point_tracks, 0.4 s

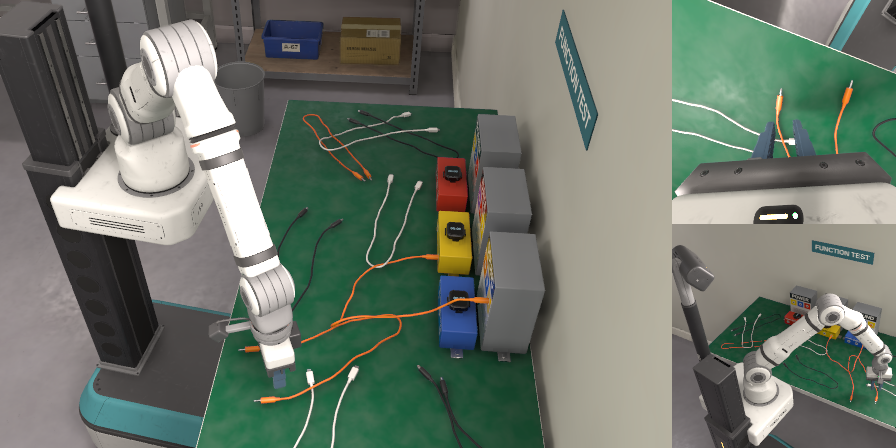R -104 264 1220, 1 73 68, -31 -64 70, 25. Base. Camera 1090, 0 -73 -68
0: (271.1, 329.9, 1.138)
1: (279.0, 383.0, 1.204)
2: (272.8, 362.7, 1.236)
base: (0.000, 0.000, 0.000)

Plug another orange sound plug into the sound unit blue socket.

0: (255.5, 336.8, 1.136)
1: (261.6, 390.0, 1.201)
2: (260.6, 368.5, 1.234)
base: (0.000, 0.000, -0.001)
